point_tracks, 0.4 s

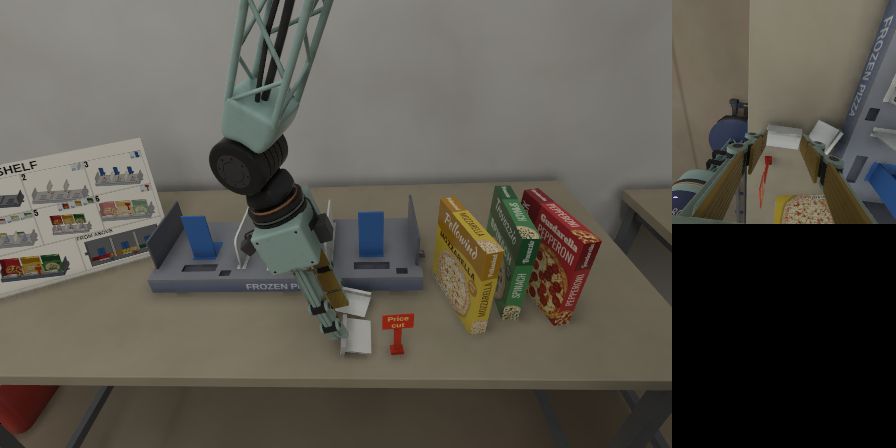R 1 165 732, 36 77 52, 5 -58 82, 65. Base. Camera 625, -6 -82 -57
0: (309.9, 265.2, 0.669)
1: (334.2, 329.3, 0.697)
2: (336.4, 294.7, 0.766)
base: (0.000, 0.000, 0.000)

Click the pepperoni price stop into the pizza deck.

0: (310.4, 267.4, 0.673)
1: (334.6, 329.6, 0.704)
2: (336.6, 297.7, 0.768)
